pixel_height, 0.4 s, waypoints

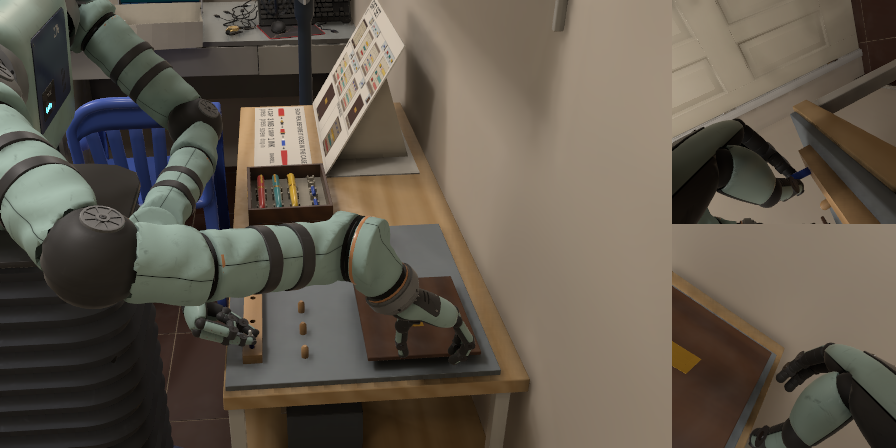R 116 607 766, -1 99 17, 100 2 -5, 49, tips 13 8 105, 20 70 105, 5 71 106. L -116 618 815, 90 42 -8, 9 0 100, 0, tips 13 -33 105, 14 -46 105, 6 -36 56. Base. Camera 661, 0 48 88, 100 0 0

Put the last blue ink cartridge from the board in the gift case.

R428350055501499500501t500500500i500500500m500500500 L250282093490485509500t501489496i502511496m500499498 B501501500
